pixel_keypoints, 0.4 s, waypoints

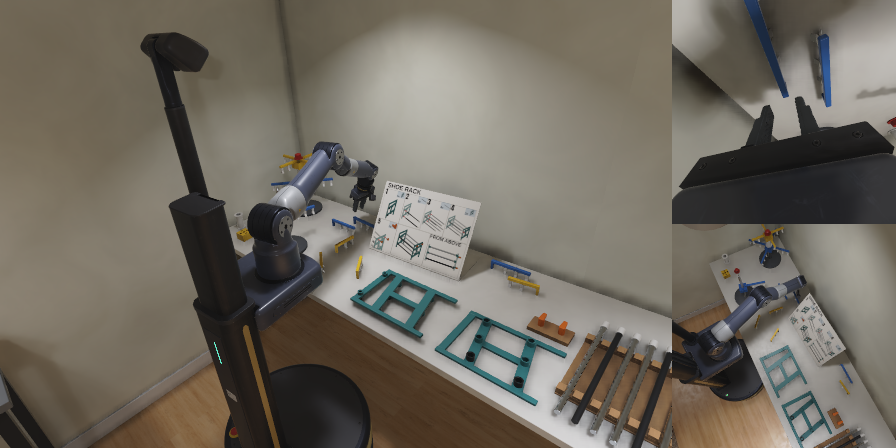R 105 -78 1910, -15 69 71, -76 38 -53, 34. Base. Camera 960, -10 -87 -48

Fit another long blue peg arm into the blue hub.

R526463516526488515518494516 B500500500
